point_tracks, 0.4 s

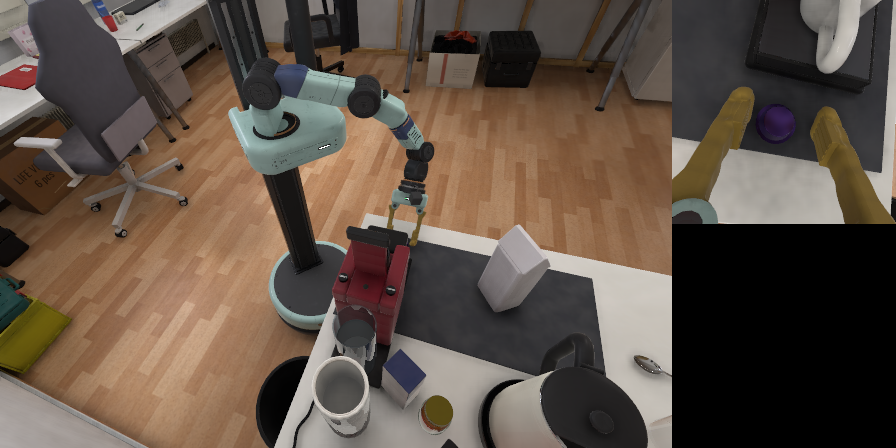R 173 35 856, -17 97 19, -93 -22 29, 49. Camera 726, -9 -64 -77
0: (410.1, 191.5, 0.833)
1: (413.3, 239.2, 0.846)
2: (387.5, 233.0, 0.866)

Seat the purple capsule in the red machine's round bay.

0: (410.0, 191.4, 0.832)
1: (404.1, 236.9, 0.853)
2: (396.6, 235.1, 0.859)
